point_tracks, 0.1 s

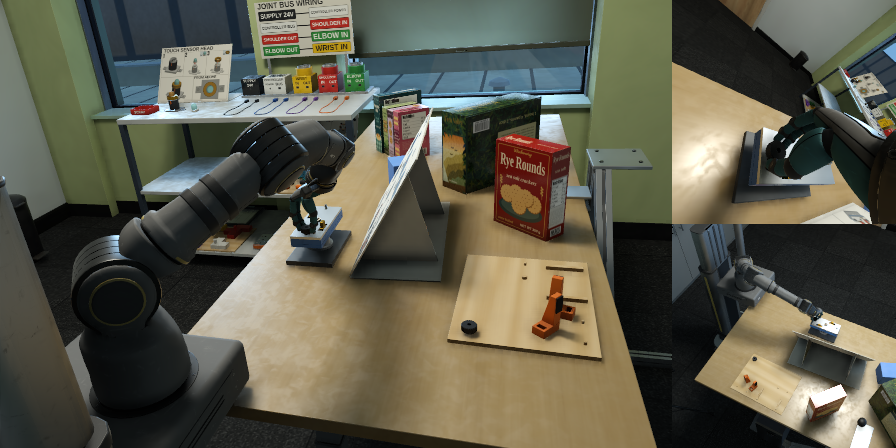R -65 6 1191, 10 91 41, -68 -24 69, 22, tips 12 20 105, 21 55 105, 6 56 106. Base. Camera 586, -9 -91 -41
0: (298.8, 174.2, 1.142)
1: (311.7, 228.0, 1.176)
2: (299.4, 223.3, 1.206)
3: (0.012, 0.020, 0.105)
4: (0.021, 0.055, 0.105)
5: (0.006, 0.056, 0.106)
base: (0.000, 0.000, 0.000)

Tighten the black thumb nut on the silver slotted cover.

0: (299.7, 172.8, 1.141)
1: (306.2, 226.6, 1.179)
2: (306.0, 222.1, 1.201)
3: (0.013, 0.034, 0.102)
4: (0.020, 0.051, 0.104)
5: (0.005, 0.049, 0.103)
